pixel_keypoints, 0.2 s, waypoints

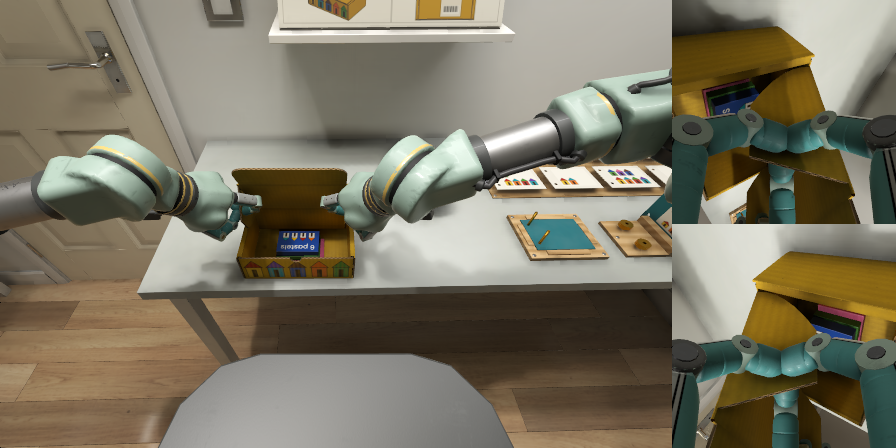R 22 -22 567, -27 11 96, -61 75 -26, 1, tips 0 -8 130, 6 1 130, -9 7 132. L -171 -23 566, 27 11 96, -62 -74 26, 1, tips 0 8 129, 6 -1 129, -9 -7 132. Base. Head 0 47. Camera 531, 0 -68 -73

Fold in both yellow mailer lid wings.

R546482526512491511505512499t500515487i480491479m524483473 L354481529406491513412511502t500485488i480509479m523518473 B500500500 E500500
